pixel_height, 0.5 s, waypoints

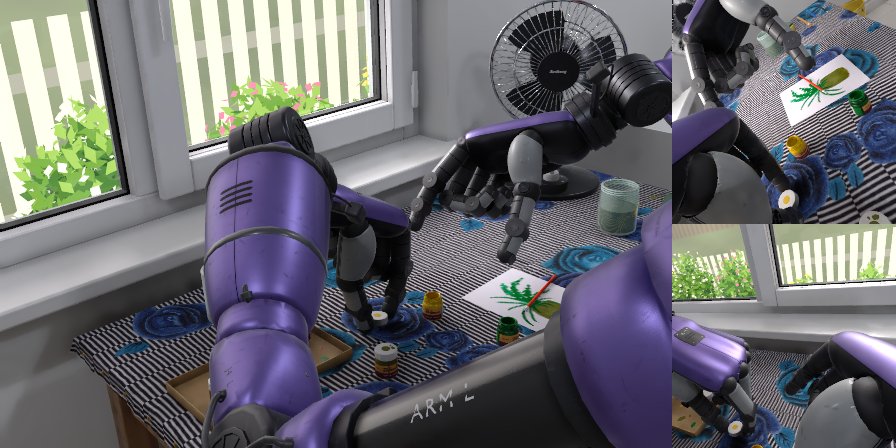R 164 488 1066, -50 72 -48, -71 -2 71, 100, tips 27 -6 218, 26 165 220, 11 76 130, -17 71 116, -37 69 104. L 24 584 994, 0 100 0, -65 0 -76, 8, tips 26 -65 218, 27 -120 219, 11 -79 110, -16 -76 98, -41 -73 89. Camera 610, -2 40 92, 100 5 0

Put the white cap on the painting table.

R479227125519499494467t500523500i500478500m500500500r500500500l500500500 L372304043500500500532t501525500i500487500m500502512r498504512l503502507
